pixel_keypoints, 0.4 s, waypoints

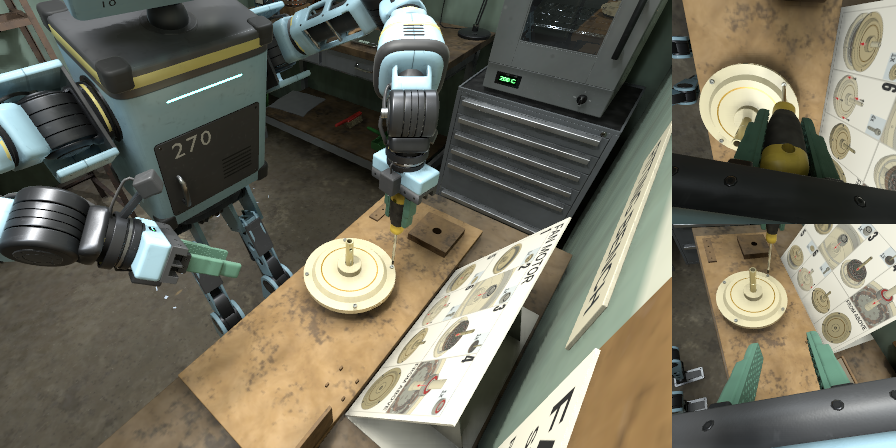R -162 56 532, 74 25 62, 57 27 -78, 46. L 119 -17 697, 2 72 69, 64 52 -57, 31. Base. Camera 694, -2 -72 -69

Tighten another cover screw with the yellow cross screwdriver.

R299529500 L567415510564496521558487497 B500500500
